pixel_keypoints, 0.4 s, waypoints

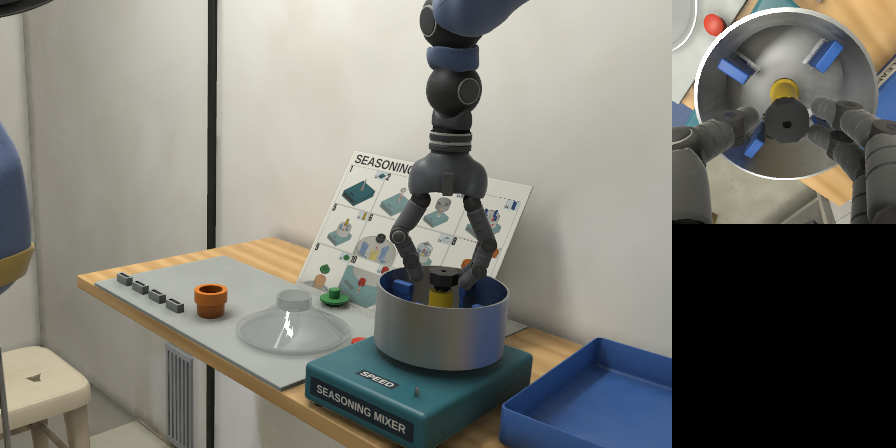R 156 69 1092, -3 97 23, 99 6 -13, 50, tips 0 -37 177, 15 35 178, -15 36 178. Base. Camera 523, 5 -97 -25

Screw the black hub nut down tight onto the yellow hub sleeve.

R610450499580569494630571504t500500500i500500500 B500500500
